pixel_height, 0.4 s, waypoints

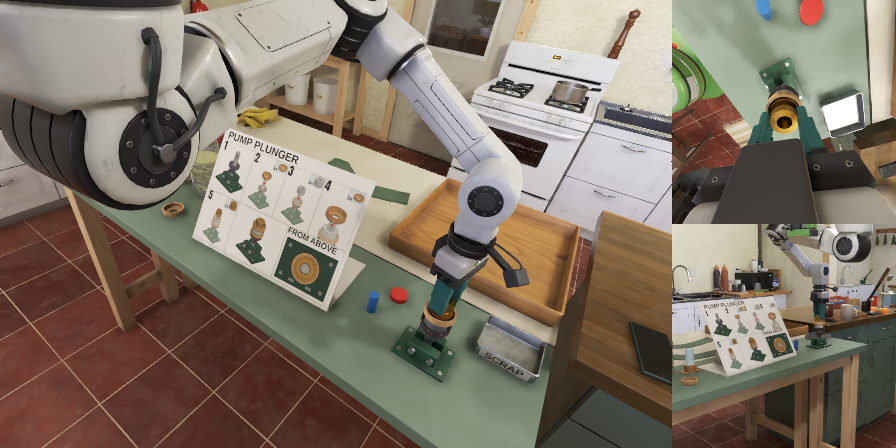R 243 450 430, 0 100 0, 75 0 66, 37. Base. Camera 609, 6 58 81, 99 -11 0

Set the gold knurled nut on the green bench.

R434277199500516500463 B500500500
